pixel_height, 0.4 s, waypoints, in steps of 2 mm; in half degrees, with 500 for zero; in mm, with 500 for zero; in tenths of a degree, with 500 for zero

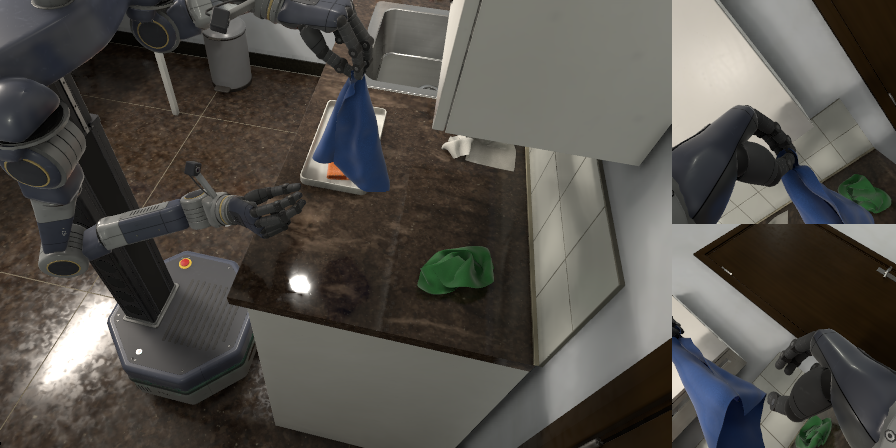R -54 645 576, 93 -28 25, 15 -32 -93, 31, tips 16 24 124, 24 70 125, 6 70 125, -10 40 66, -21 39 59. L 42 413 625, 55 81 -20, -76 59 27, 0, tips 16 -44 122, 23 -54 125, 7 -55 125, -10 -43 56, -22 -42 51. Base. Camera 1761, 3 79 62, 100 -3 0

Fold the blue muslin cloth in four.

R297188559502514490499t499500500i500499500m500499500r500500500l500500500 L353068676501494502500t501491497i499506498m499506497r500500500l500500500 B500500500
